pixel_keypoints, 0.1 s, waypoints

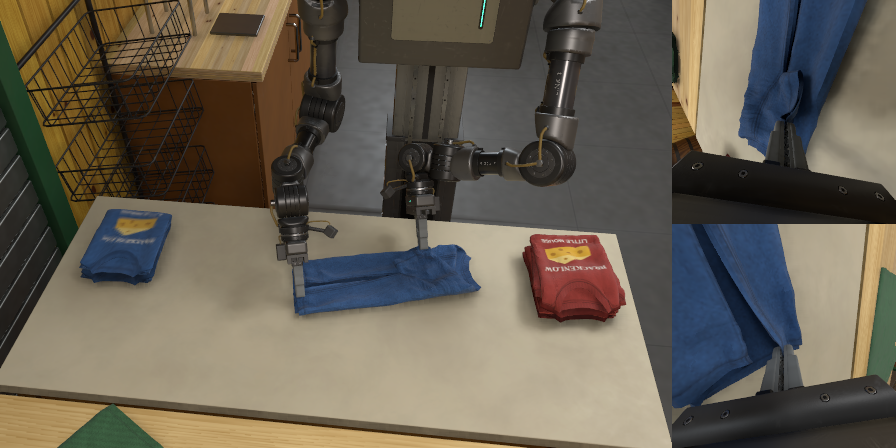R -83 155 1538, 9 99 10, 10 9 -99, 3. L 210 49 1617, 8 99 7, -11 -6 99, 3. Base. Camera 1205, 0 -72 -69

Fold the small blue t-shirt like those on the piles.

R458524497463598500464602495 L583459496585532498587534494 B500500500
